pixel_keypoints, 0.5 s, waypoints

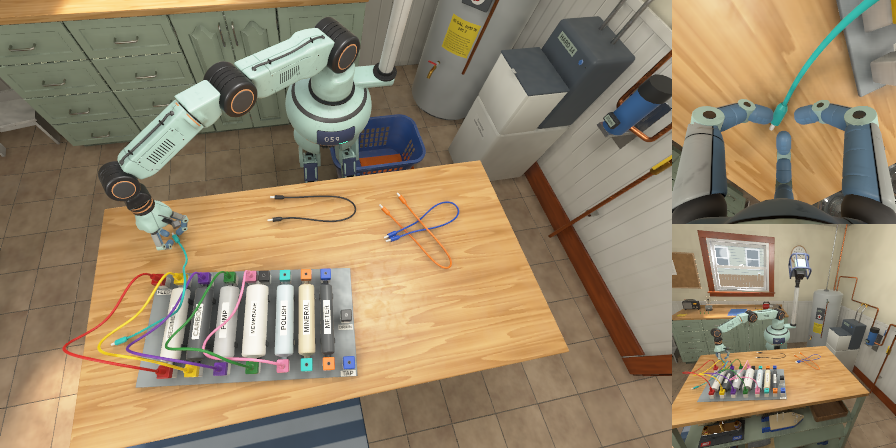R -495 41 962, 9 57 82, -81 52 -28, 27, tips 0 -22 133, 19 10 133, -19 10 133. Base. Camera 937, 4 -44 -90

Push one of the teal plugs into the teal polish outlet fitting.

R320492526349517527332532524t500499500i500501500m500500500
